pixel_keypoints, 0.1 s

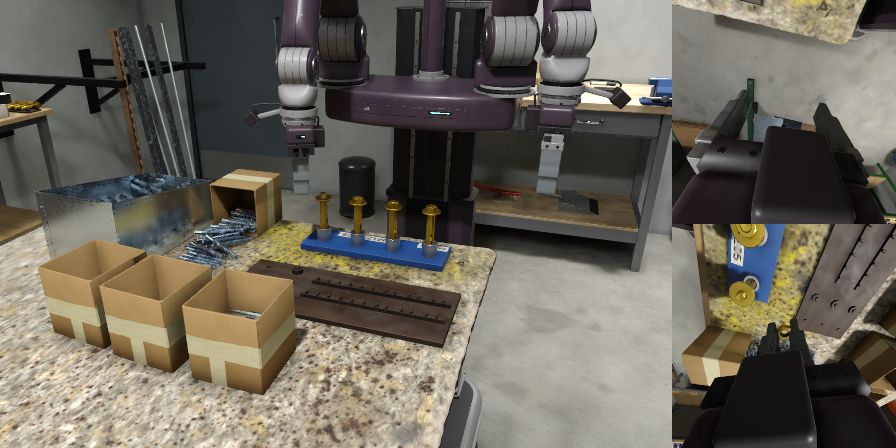R -67 -74 1072, 1 93 38, 11 38 -92, 18. L 351 -78 917, 1 92 39, 37 -37 85, 94. Base. Camera 509, -2 -92 -39

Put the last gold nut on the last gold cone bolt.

R476343534475429528483435539 L720320500711414500708444500 B500500500
